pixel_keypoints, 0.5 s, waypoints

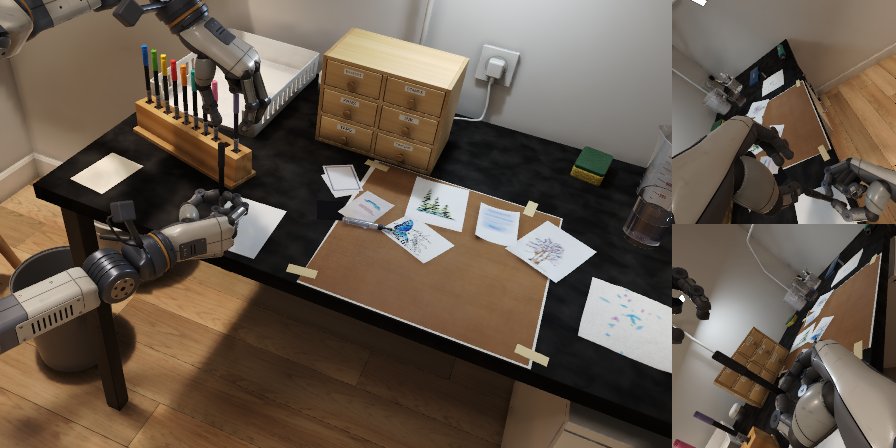R -177 -50 967, 14 -66 74, 98 18 -3, 0, tips 18 36 106, 19 54 108, 7 45 62, -10 43 56, -22 42 51. L -150 -150 869, -5 79 62, -97 -17 14, 27, tips 15 -26 124, 24 -68 125, 6 -68 125, -10 -40 66, -21 -39 60. Camera 712, 11 -76 -64

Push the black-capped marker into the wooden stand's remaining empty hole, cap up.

R366528500381450500396453500t500504498i500495498m500500500r500500500l500500500 L382233520366344520400352525t500500500i500500500m500500499r500500500l500500500
